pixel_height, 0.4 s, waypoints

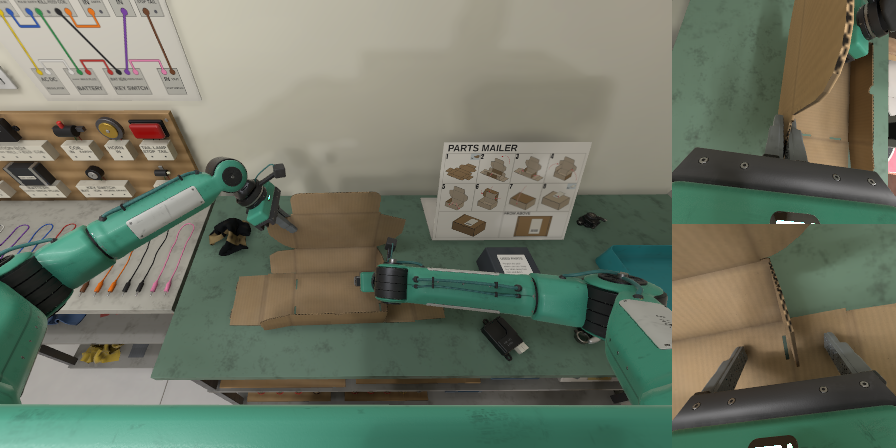R 115 721 395, -1 87 50, 100 0 2, 100. L -113 569 467, 57 82 -1, 1 -3 -100, 3. Base. Head 0 50. Camera 739, 0 77 64, 100 0 0

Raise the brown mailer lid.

R376283000502502500500 L289236167494501500497 B500500501
